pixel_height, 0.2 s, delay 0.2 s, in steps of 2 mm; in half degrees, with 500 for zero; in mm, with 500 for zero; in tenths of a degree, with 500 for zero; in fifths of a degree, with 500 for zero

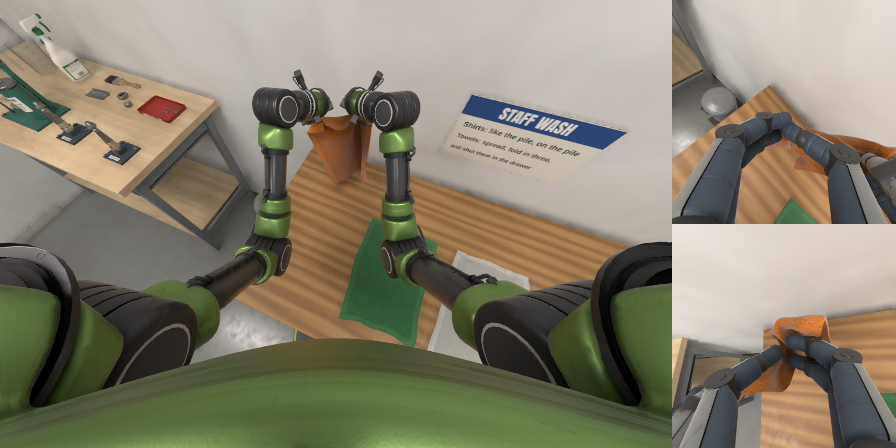R 63 453 601, 0 72 69, 89 31 -33, 2, tips 0 -9 142, 12 11 145, -12 9 144. L -58 454 600, 0 73 69, 94 -24 26, 0, tips 0 5 141, 12 -1 142, -12 -9 145. Base. Head 0 63. Camera 1663, 0 89 45, 100 0 0

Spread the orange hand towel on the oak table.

R357099618511502502498t500517492i500485494m500487494 L316099618512502501500t500485491i500507496m500516493 B500500500
